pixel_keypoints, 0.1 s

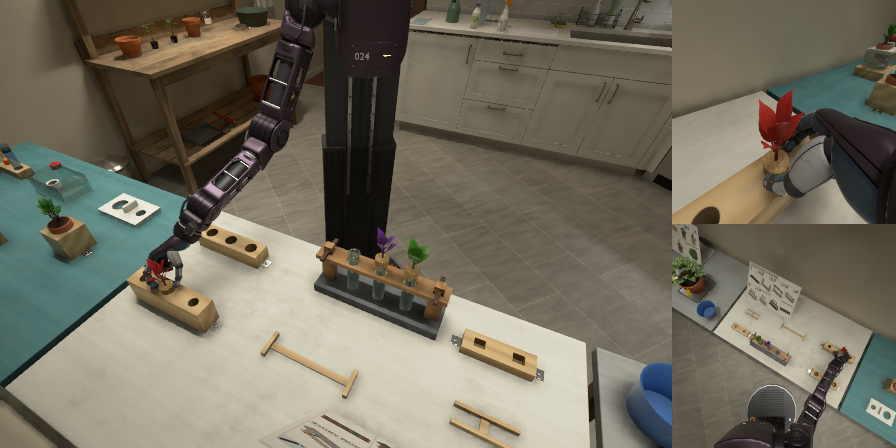R -400 140 812, 4 100 6, -100 5 -5, 37, tips 13 16 104, 20 65 105, 5 65 105, -8 34 55, -18 33 50. Base. Camera 724, 0 -75 -66

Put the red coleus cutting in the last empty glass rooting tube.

R326513498340588498319590498t500501500i500498500m500498500r500500499l500500500 B500500500
